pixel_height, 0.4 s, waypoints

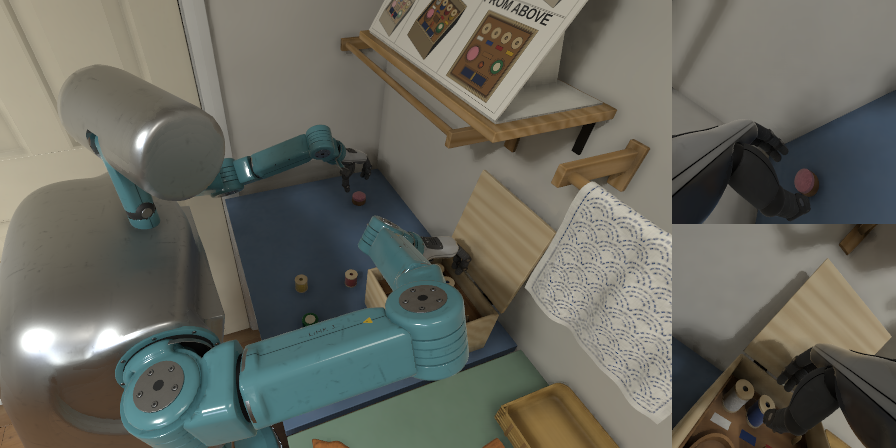R 250 663 592, 34 94 8, 91 -35 20, 38, tips 15 21 124, 21 73 125, 4 73 125. L 72 699 975, 10 99 10, -71 14 -69, 61, tips 15 -9 124, 21 -85 125, 4 -85 125. Base. Camera 807, 1 67 75, 100 -2 0

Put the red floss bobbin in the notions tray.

R434262161500494501504t500498500i500502500m500503500 L355181108500500500501t500500500i500500500m500500500 B500500500
